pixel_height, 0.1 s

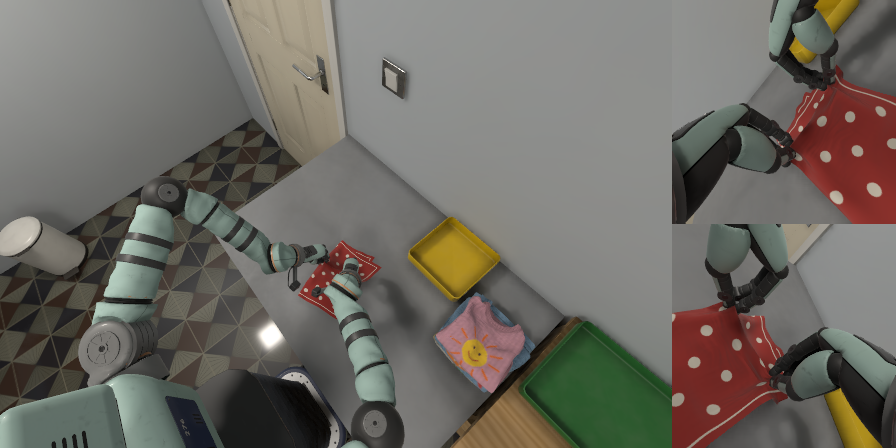R -53 913 314, 1 100 2, 22 -3 98, 0, tips 13 36 103, 19 44 105, 4 44 104. L -143 912 362, 6 100 5, -82 8 -56, 0, tips 13 -42 102, 18 -48 106, 3 -37 101. Base. Camera 983, -10 88 47, 99 11 0

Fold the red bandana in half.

R351274074t503523488i498485493m500493496 L321260076t503481489i499521490m500501499
